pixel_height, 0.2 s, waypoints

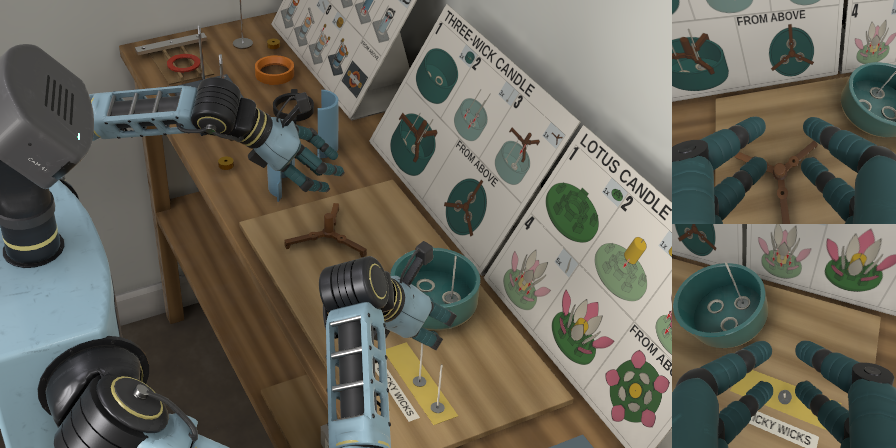R 133 1053 1078, 49 72 49, 71 0 -71, 17, tips 19 -17 131, 19 17 131, -19 17 131, -19 -17 131. L -13 1028 1395, 75 64 16, 20 0 -98, 28, tips 19 22 131, 19 -22 131, -19 -22 131, -19 22 131. Base. Camera 1188, 0 63 77, 100 0 0

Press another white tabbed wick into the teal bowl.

R426330113t500500500i500500500m500500500r500499500 L325168160499501500499t500500500i500500500m500500500r500500500 B501500500
